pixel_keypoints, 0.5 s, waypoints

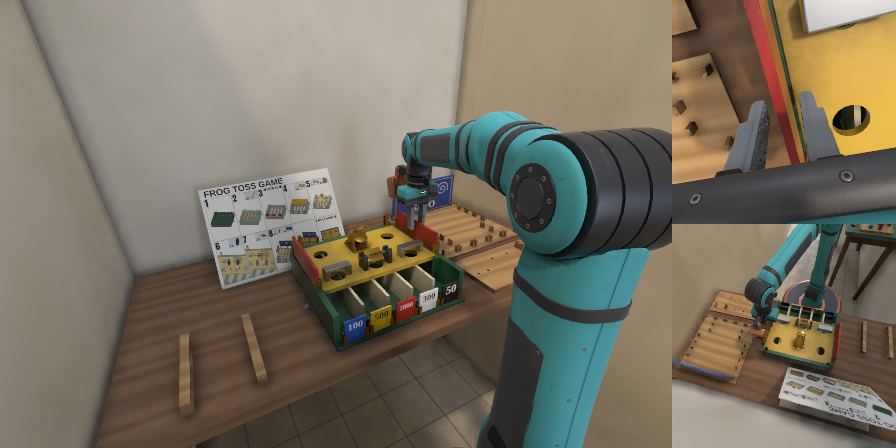R 238 -1 926, 6 90 43, -91 23 -35, 27. Base. Camera 1354, -6 -90 -43

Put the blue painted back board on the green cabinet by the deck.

R583413523586467526575474519 B500500500
